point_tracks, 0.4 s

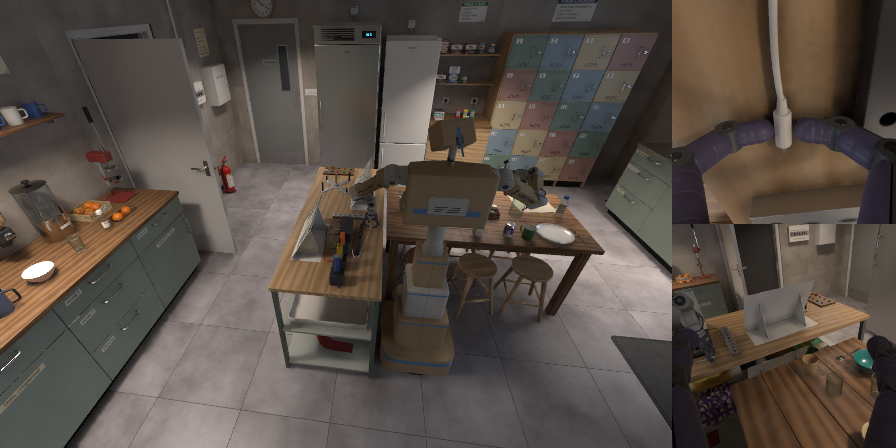R 946 -348 1996, -83 -25 50, 56 -38 74, 126, tips 0 -74 146, 0 74 147. L 254 25 2255, 5 74 67, -96 -14 22, 14, tips 0 16 129, 0 -15 130. Base. Camera 1324, -2 -82 -58
0: (502.0, 172.2, 1.936)
1: (479.1, 172.0, 1.943)
2: (484.0, 166.4, 2.050)
3: (0.000, -0.074, 0.146)
4: (0.000, 0.074, 0.147)
10: (370.3, 213.9, 2.174)
11: (367.6, 226.1, 2.259)
12: (372.2, 226.7, 2.251)
13: (0.000, 0.016, 0.129)
14: (0.000, -0.015, 0.130)
base: (0.000, 0.000, 0.000)

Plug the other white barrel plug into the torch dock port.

0: (502.0, 172.2, 1.936)
1: (479.1, 172.0, 1.943)
2: (483.9, 166.3, 2.050)
10: (370.3, 214.1, 2.175)
11: (368.1, 226.4, 2.259)
12: (371.6, 226.9, 2.253)
13: (0.000, 0.012, 0.128)
14: (0.000, -0.010, 0.128)
